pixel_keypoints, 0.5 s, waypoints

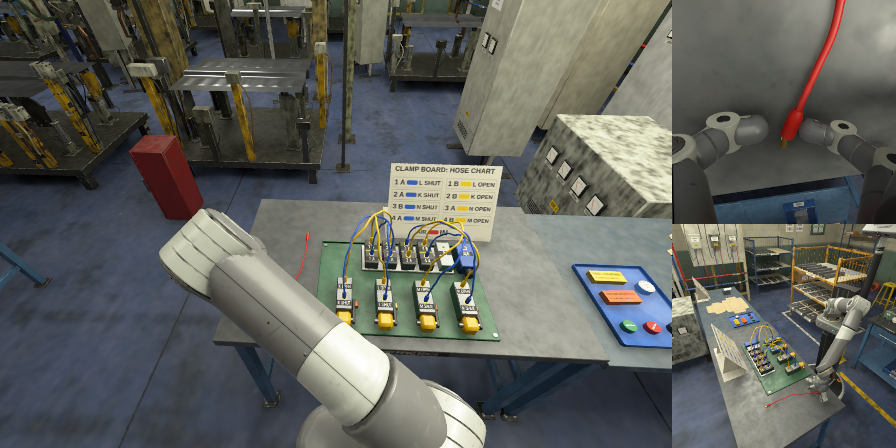R -223 291 978, 6 75 66, 97 12 -22, 27, tips 0 -26 158, 30 125 157, 0 24 160, -30 123 159. Base. Head -13 45. Camera 904, 0 -70 -71

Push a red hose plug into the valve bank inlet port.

R429590491428618498442629487t500500500i500500500m500499500r500503497 B500500500
